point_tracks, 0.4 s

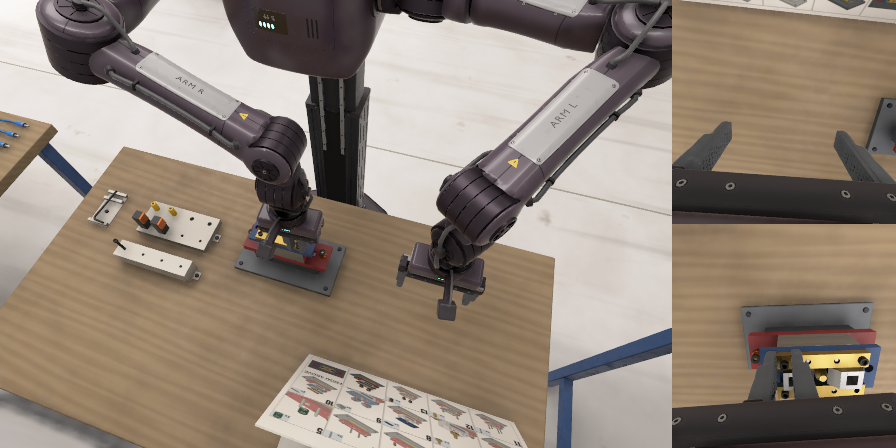R -80 43 790, 2 49 87, -97 -21 15, 15. L 178 119 714, 3 49 87, -95 -25 17, 110. Base. Camera 857, -3 -49 -87
0: (288.3, 213.6, 0.685)
1: (304.0, 245.9, 0.787)
2: (287.7, 242.1, 0.792)
10: (446.8, 261.3, 0.610)
11: (397.5, 278.0, 0.725)
12: (468.1, 298.0, 0.703)
base: (0.000, 0.000, 0.000)

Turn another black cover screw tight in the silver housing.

0: (291.1, 213.0, 0.686)
1: (302.4, 241.1, 0.792)
2: (293.9, 246.1, 0.787)
10: (446.9, 261.3, 0.610)
11: (397.6, 278.0, 0.725)
12: (468.2, 298.0, 0.703)
